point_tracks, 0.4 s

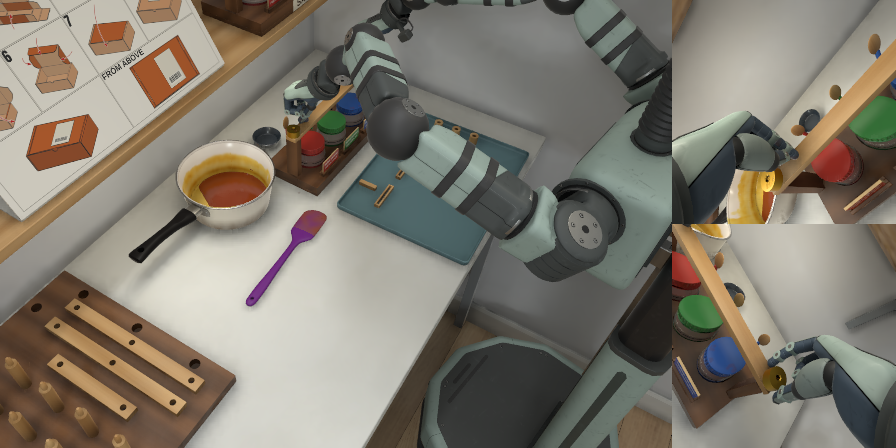R 67 -373 1411, -3 66 75, -96 -22 16, 8, tips -3 24 105, 28 52 106, 6 37 58, -8 34 53. L -67 -218 1280, -4 65 76, 84 43 -32, 0, tips 7 -43 102, 15 -36 103, 5 -36 61, -8 -34 55. Base. Camera 971, 3 -65 -76
0: (367.7, 11.1, 1.321)
1: (370.1, 60.5, 1.409)
2: (358.3, 58.3, 1.414)
3: (-0.003, 0.024, 0.105)
4: (0.028, 0.052, 0.106)
5: (0.006, 0.037, 0.058)
6: (-0.008, 0.034, 0.053)
10: (302.8, 68.4, 1.189)
11: (306.7, 119.1, 1.277)
12: (298.7, 115.5, 1.283)
13: (0.007, -0.043, 0.102)
14: (0.015, -0.036, 0.103)
15: (0.005, -0.036, 0.061)
16: (-0.008, -0.034, 0.055)
base: (0.000, 0.000, 0.000)

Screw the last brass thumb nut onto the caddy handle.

0: (367.4, 11.2, 1.322)
1: (368.2, 60.3, 1.410)
2: (359.7, 58.8, 1.414)
3: (0.008, 0.032, 0.105)
4: (0.021, 0.043, 0.103)
10: (302.5, 70.6, 1.192)
11: (306.6, 121.2, 1.279)
12: (298.7, 117.6, 1.286)
13: (0.013, -0.037, 0.104)
14: (0.014, -0.041, 0.106)
